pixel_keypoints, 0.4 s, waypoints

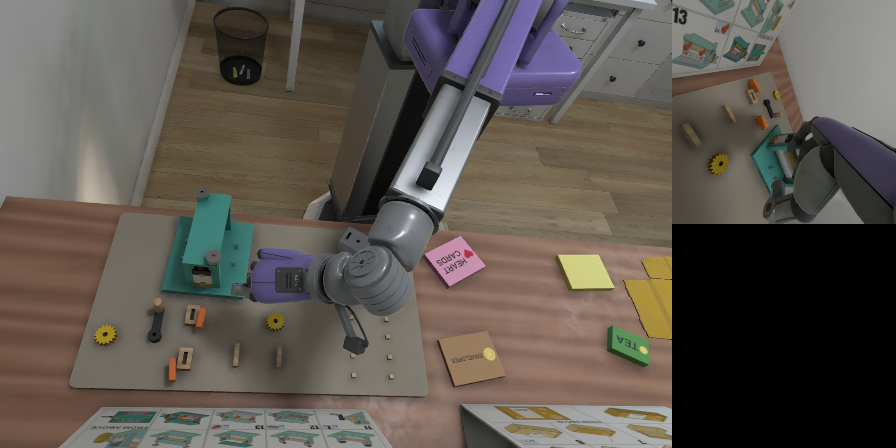R -102 95 715, -22 6 97, -98 0 -22, 22, tips 16 19 106, 16 77 105, 6 36 87, -9 32 79, -18 32 70. Base. Camera 766, 18 -57 -81

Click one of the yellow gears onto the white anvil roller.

R445657602449630585424634586t500500500i500500500m500500500r500500499l500500501 B500500500
